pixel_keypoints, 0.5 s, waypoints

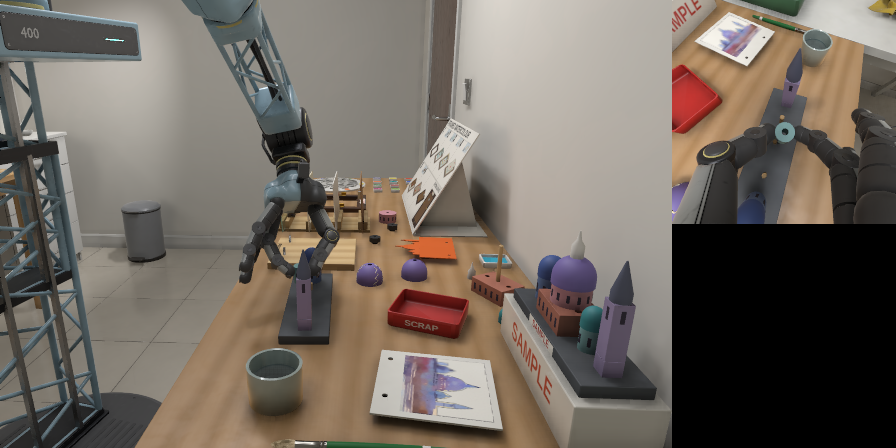R -60 71 849, 12 91 -40, -97 3 -23, 20, tips 0 -22 176, 30 97 176, 0 21 178, -30 95 176. Base. Camera 410, -1 -96 -30

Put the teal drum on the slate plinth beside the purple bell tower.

R461471481475564478460566482t500504498i500498501m500492498r500500500 B500500500
